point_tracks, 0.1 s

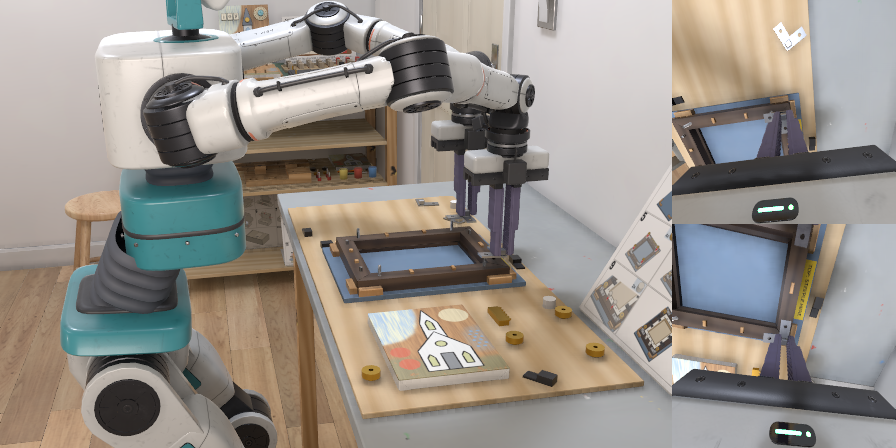R 279 38 1358, 2 94 34, 98 -9 18, 11. L 246 -30 1523, 3 95 32, 99 -8 15, 11. Base. Camera 1350, -3 -94 -33
0: (504.5, 177.2, 1.317)
1: (492.1, 246.7, 1.355)
2: (509.5, 245.0, 1.361)
10: (467.2, 144.7, 1.484)
11: (473.3, 206.3, 1.525)
12: (457.6, 207.5, 1.520)
base: (0.000, 0.000, 0.000)

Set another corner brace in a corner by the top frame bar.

0: (504.1, 179.8, 1.318)
1: (495.5, 249.0, 1.356)
2: (506.7, 247.8, 1.360)
10: (467.7, 145.3, 1.485)
11: (471.0, 207.1, 1.526)
12: (460.8, 207.9, 1.523)
